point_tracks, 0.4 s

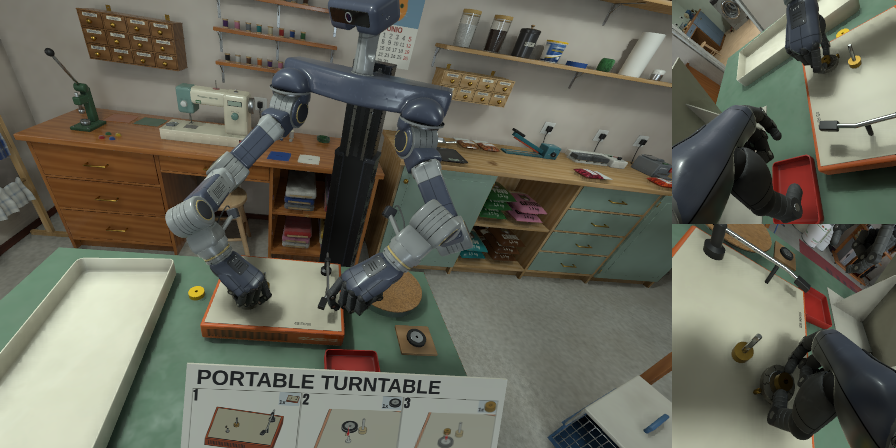R -207 180 704, -15 82 56, 94 28 -17, 12, tips 17 28 107, 18 65 108, 7 44 63, -10 41 56, -22 42 51. L 36 169 625, -15 81 56, 93 -8 36, 39, tips 15 -10 115, 15 -84 116, 6 -43 74, -10 -40 66, -21 -39 60. Base. Camera 634, 14 -82 -56
0: (245.9, 261.6, 0.637)
1: (240.9, 297.5, 0.706)
2: (253.0, 301.9, 0.701)
3: (0.017, 0.028, 0.107)
4: (0.018, 0.065, 0.108)
5: (0.007, 0.044, 0.063)
6: (-0.010, 0.041, 0.056)
7: (-0.022, 0.042, 0.051)
10: (363.8, 261.2, 0.557)
11: (364.8, 301.5, 0.636)
12: (338.9, 306.6, 0.614)
13: (0.015, -0.010, 0.115)
14: (0.015, -0.084, 0.116)
15: (0.006, -0.043, 0.074)
16: (-0.010, -0.040, 0.066)
17: (-0.021, -0.039, 0.060)
base: (0.000, 0.000, 0.000)

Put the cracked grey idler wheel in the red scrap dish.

0: (245.1, 261.1, 0.638)
1: (244.5, 294.0, 0.717)
2: (248.1, 304.6, 0.693)
3: (0.017, 0.026, 0.107)
4: (0.018, 0.067, 0.108)
5: (0.007, 0.043, 0.070)
6: (-0.010, 0.040, 0.063)
7: (-0.022, 0.041, 0.054)
10: (363.6, 260.9, 0.558)
11: (364.6, 301.2, 0.636)
12: (338.8, 306.3, 0.614)
13: (0.015, -0.009, 0.115)
15: (0.006, -0.044, 0.074)
